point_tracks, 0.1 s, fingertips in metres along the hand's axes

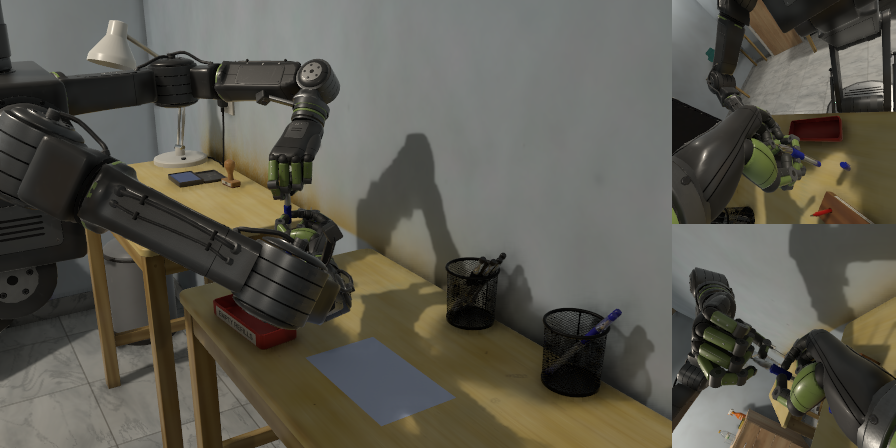R -88 -16 1267, -74 -45 50, 65 -30 70, 2, tips 18 33 107, 19 55 109, 6 45 63, -10 43 56, -22 42 51. L -84 -42 1245, 0 97 26, 37 -24 90, 12, tips 18 -28 106, 17 -66 108, 6 -44 74, -10 -40 66, -22 -39 59. Base. Camera 564, -2 -94 -33
0: (335.6, 245.2, 1.206)
1: (280.9, 215.7, 1.259)
2: (289.7, 212.1, 1.274)
3 thumb: (0.018, 0.033, 0.107)
4 index: (0.019, 0.055, 0.109)
5 middle: (0.006, 0.045, 0.063)
6 ring: (-0.010, 0.043, 0.056)
7 little: (-0.022, 0.042, 0.051)
10: (285.4, 130.1, 1.214)
11: (290.7, 197.1, 1.259)
12: (282.6, 201.0, 1.230)
13 thumb: (0.018, -0.028, 0.106)
14 index: (0.017, -0.066, 0.108)
15 middle: (0.006, -0.044, 0.074)
16 ring: (-0.010, -0.040, 0.066)
17 little: (-0.022, -0.039, 0.059)
base: (0.000, 0.000, 0.000)

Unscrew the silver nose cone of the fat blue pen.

0: (336.2, 244.7, 1.207)
1: (281.2, 215.6, 1.259)
2: (288.9, 212.4, 1.273)
3 thumb: (0.018, 0.041, 0.104)
4 index: (0.020, 0.046, 0.102)
7 little: (-0.021, 0.042, 0.051)
10: (285.6, 130.3, 1.213)
11: (290.8, 197.1, 1.260)
12: (282.0, 201.1, 1.232)
13 thumb: (0.018, -0.027, 0.106)
14 index: (0.017, -0.067, 0.108)
15 middle: (0.006, -0.043, 0.074)
17 little: (-0.021, -0.039, 0.059)
